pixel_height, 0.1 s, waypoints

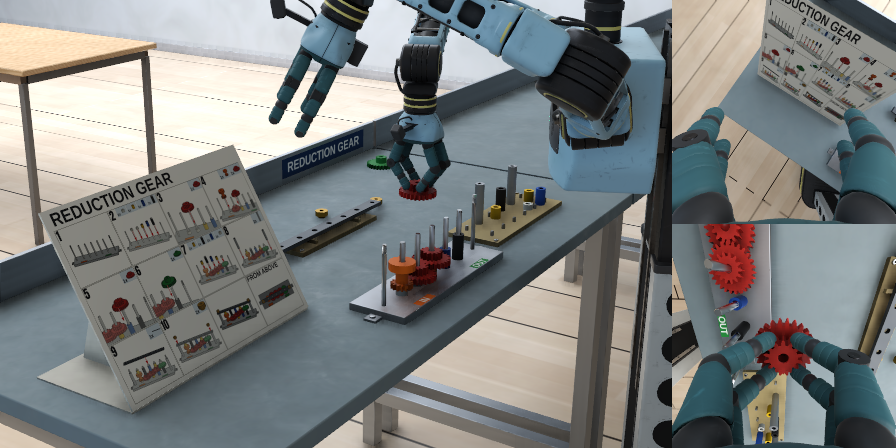R 148 580 1856, 0 100 1, -84 -1 54, 12, tips 19 -15 129, 19 14 129, -19 14 129, -19 -15 129. L -59 331 1389, -47 88 1, 3 0 100, 112, tips 19 66 131, 19 -66 131, -19 -66 131, -19 66 131. Base. Camera 733, 0 34 94, 100 0 0

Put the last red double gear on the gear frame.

R441190155498503501488t500510496i500483492m500482492r500518492 L292108402500500500500 B500499500
